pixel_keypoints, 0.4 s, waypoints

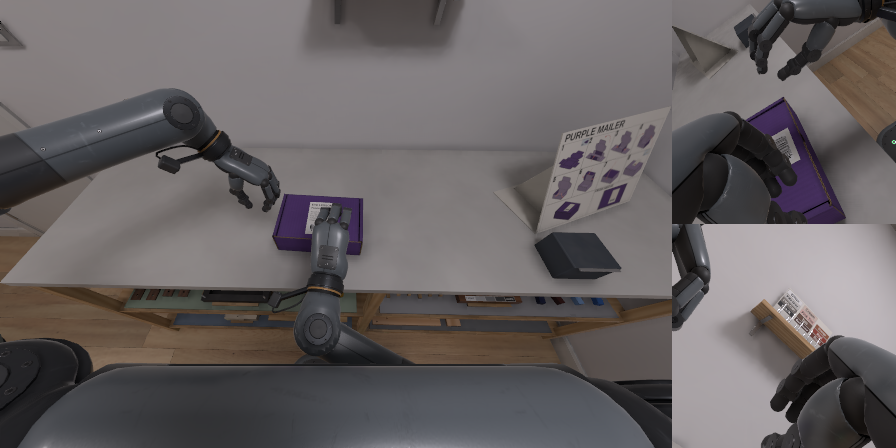R -9 -5 494, 16 -40 90, 7 -90 -42, 20, tips 17 28 124, 25 65 124, 6 65 125, -14 66 121. L -187 -48 531, -10 64 76, -99 -4 -10, 23, tips 17 -27 124, 25 -66 124, 6 -66 124, -14 -67 121. Base. Head 0 55. Camera 1404, 0 -57 -82

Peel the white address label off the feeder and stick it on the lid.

R491534502501508505503480499t500495500i500505501m500505500r500505500 L406403493406467494427469495t500506500i501494500m500494500r499494500 B500500500 E499500
